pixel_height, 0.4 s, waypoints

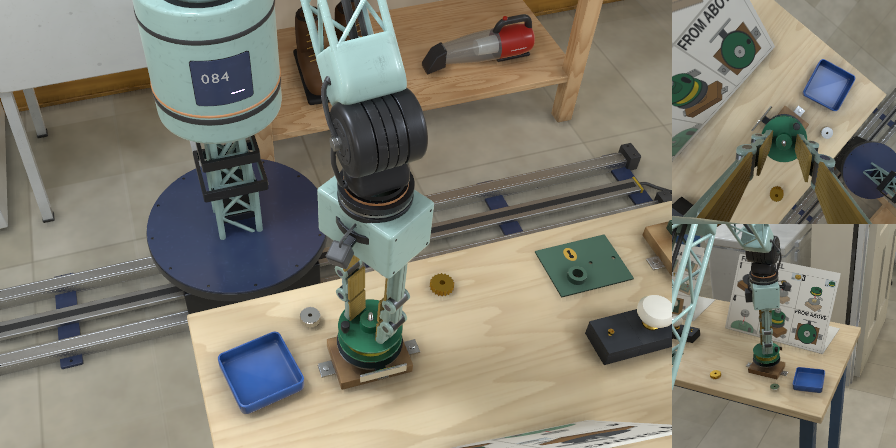R 38 936 666, 0 100 0, -73 0 69, 46. Camera 1052, -1 75 67, 100 1 0

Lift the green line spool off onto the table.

R370313116500500500475
